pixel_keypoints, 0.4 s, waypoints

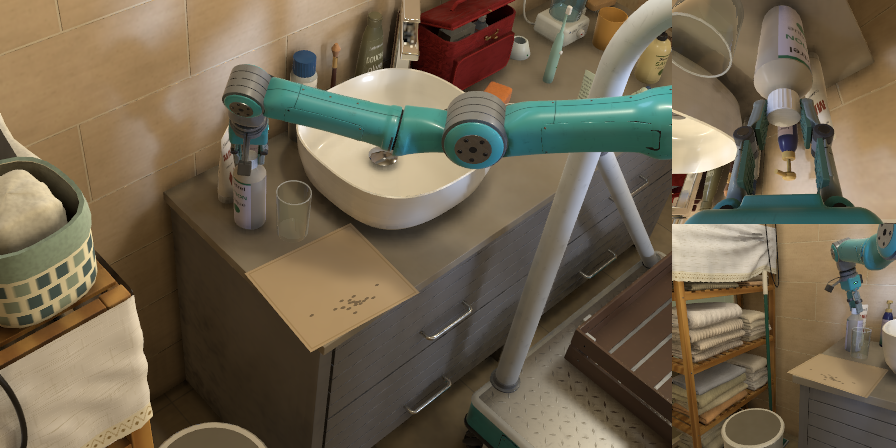R -170 -135 1747, -7 41 91, -100 -3 -7, 31. Camera 1340, 7 -70 -71

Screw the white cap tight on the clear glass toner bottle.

R416349501429394503397398498
